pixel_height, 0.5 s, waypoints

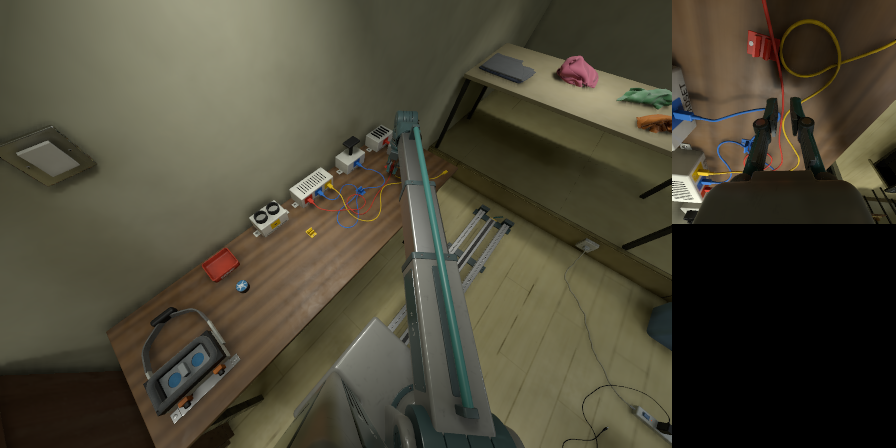R 245 709 721, 0 100 0, 89 0 -46, 16. Base. Camera 768, 0 85 53, 100 0 0

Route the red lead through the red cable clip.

R388175013500500500500 B500500500
